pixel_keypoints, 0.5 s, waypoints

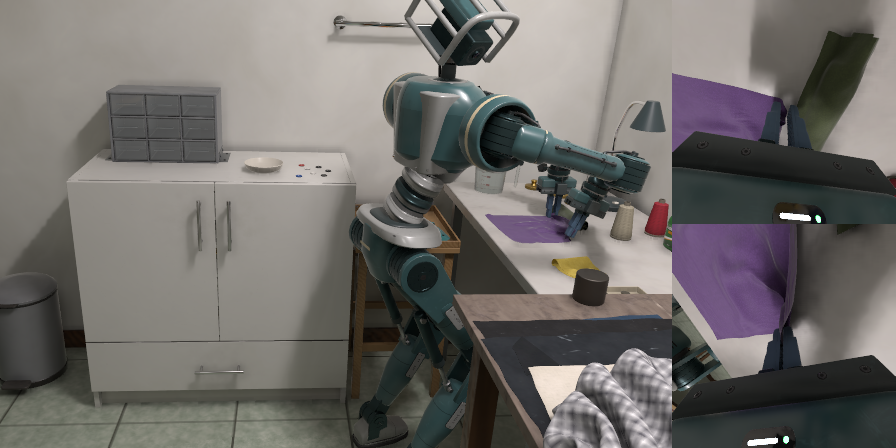R 688 25 1800, -37 88 29, 92 33 19, 2. L 703 -34 2001, -3 94 34, 100 0 7, 11. Base. Camera 1416, 4 -94 -35

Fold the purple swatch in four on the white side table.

R752457500730510500734512500 L719430500717483500710483500 B500500500
